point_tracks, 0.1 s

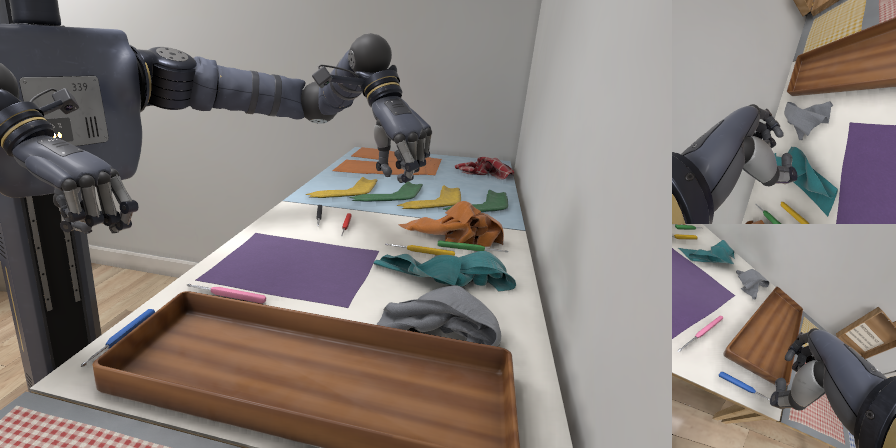R -302 15 638, 10 95 30, 96 -1 -30, 18, tips 17 23 107, 17 69 108, 6 44 74, -10 40 66, -22 39 60. L 99 -71 823, 4 93 36, -44 -31 84, 16, tips 17 -24 107, 17 -67 108, 6 -43 74, -10 -40 66, -21 -39 59. Base. Camera 401, 4 -94 -34
0: (77.0, 142.1, 0.601)
1: (89.1, 234.9, 0.643)
2: (113.2, 235.0, 0.632)
3: (0.017, 0.023, 0.107)
4: (0.017, 0.069, 0.108)
5: (0.006, 0.044, 0.074)
6: (-0.010, 0.040, 0.066)
7: (-0.022, 0.039, 0.060)
10: (394.6, 107.1, 0.780)
11: (389.0, 177.8, 0.839)
12: (400.7, 182.9, 0.808)
13: (0.017, -0.024, 0.107)
14: (0.017, -0.067, 0.108)
15: (0.006, -0.043, 0.074)
16: (-0.010, -0.040, 0.066)
17: (-0.021, -0.039, 0.059)
base: (0.000, 0.000, 0.000)

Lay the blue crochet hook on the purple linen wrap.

0: (77.4, 142.0, 0.602)
1: (89.9, 234.7, 0.643)
2: (112.8, 234.8, 0.633)
3: (0.017, 0.024, 0.107)
4: (0.017, 0.066, 0.107)
5: (0.006, 0.043, 0.075)
7: (-0.021, 0.039, 0.060)
10: (394.7, 107.2, 0.780)
11: (389.3, 178.0, 0.838)
12: (400.5, 182.8, 0.809)
13: (0.017, -0.026, 0.107)
